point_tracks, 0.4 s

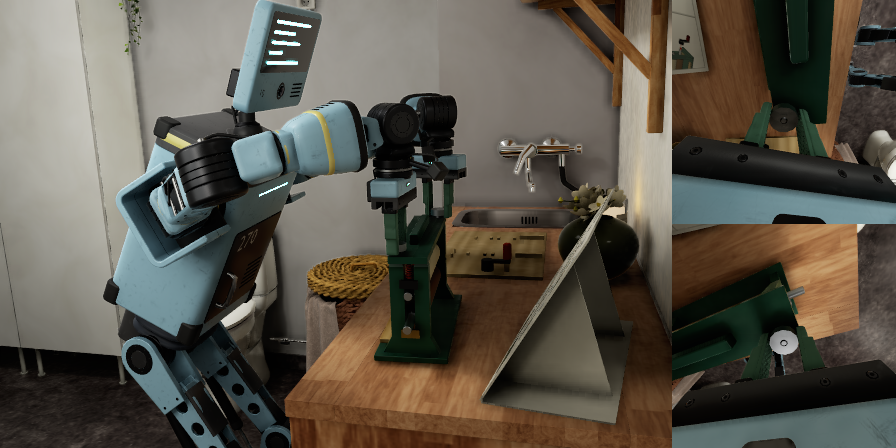R 105 36 1163, 5 98 22, -38 22 -90, 33. L 219 -27 1435, 5 98 20, -83 -7 55, 33. Base. Camera 1381, -6 -98 -21
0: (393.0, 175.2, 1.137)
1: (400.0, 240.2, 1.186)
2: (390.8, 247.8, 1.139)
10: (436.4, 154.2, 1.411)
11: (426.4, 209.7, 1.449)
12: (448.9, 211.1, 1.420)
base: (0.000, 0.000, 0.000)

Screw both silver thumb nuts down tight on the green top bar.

0: (392.7, 175.3, 1.136)
1: (407.5, 242.4, 1.168)
2: (383.3, 245.6, 1.157)
10: (436.0, 153.7, 1.411)
11: (435.1, 207.9, 1.458)
12: (440.0, 211.7, 1.414)
